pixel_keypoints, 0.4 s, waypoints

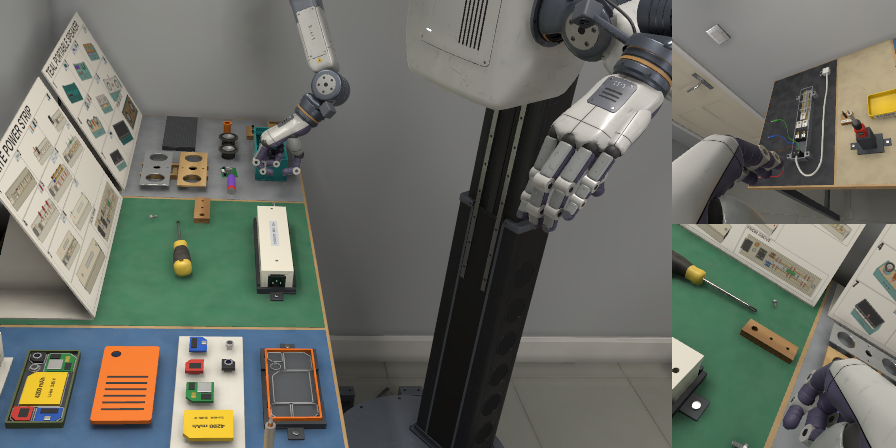R -126 -100 1745, -8 94 33, -99 -2 -17, 8, tips 17 30 105, 18 62 107, 6 43 74, -10 40 65, -21 39 59. L 245 -28 871, -10 87 49, 78 -24 58, 96, tips 15 12 123, 21 -106 124, 4 -106 125, -13 -107 122, -28 -104 102. Base. Camera 846, 10 -87 -49

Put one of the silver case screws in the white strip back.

R444351501448433501432433500t500500501i499502501m500500501r500500501l500500500 L754303500 B500500500
